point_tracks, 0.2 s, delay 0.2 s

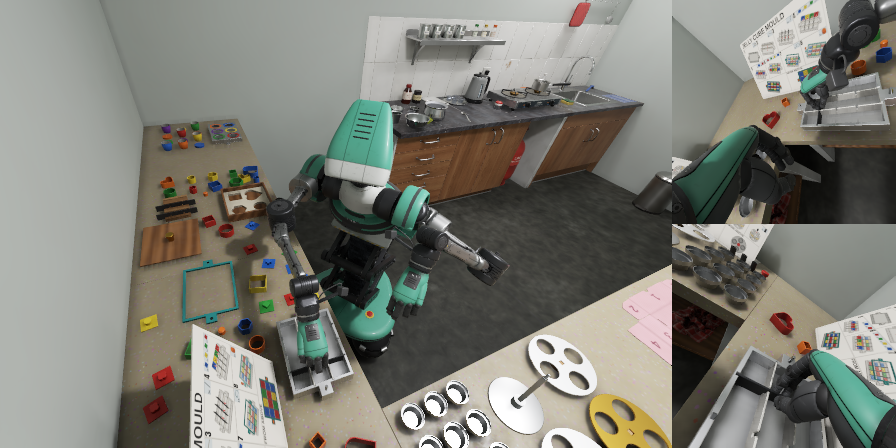R -45 379 825, 0 82 57, 25 55 -80, 0, tips 14 39 125, 24 52 125, 6 54 125, -10 43 56, -22 41 51. L 164 234 823, -6 76 64, 51 -53 68, 11, tips 15 -34 124, 24 -60 126, 6 -60 126, -10 -40 66, -21 -39 60. Base. Camera 854, 7 -77 -64
0: (317.4, 334.6, 0.757)
1: (318.0, 358.2, 0.833)
2: (319.4, 364.9, 0.817)
3: (0.014, 0.039, 0.125)
4: (0.024, 0.052, 0.125)
5: (0.006, 0.054, 0.125)
6: (-0.010, 0.043, 0.056)
7: (-0.022, 0.041, 0.051)
10: (404.5, 280.3, 0.746)
11: (397.2, 304.4, 0.834)
12: (392.9, 312.6, 0.813)
13: (0.015, -0.034, 0.124)
14: (0.024, -0.060, 0.126)
15: (0.006, -0.060, 0.126)
16: (-0.010, -0.040, 0.066)
17: (-0.021, -0.039, 0.060)
base: (0.000, 0.000, 0.000)

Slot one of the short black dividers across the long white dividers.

0: (317.7, 334.8, 0.758)
1: (318.0, 357.4, 0.836)
2: (319.9, 366.1, 0.816)
3: (0.015, 0.034, 0.125)
4: (0.024, 0.057, 0.125)
5: (0.006, 0.058, 0.126)
6: (-0.011, 0.042, 0.056)
7: (-0.021, 0.041, 0.052)
10: (404.5, 280.3, 0.746)
11: (397.3, 304.4, 0.834)
12: (393.0, 312.6, 0.813)
14: (0.024, -0.061, 0.126)
15: (0.006, -0.061, 0.126)
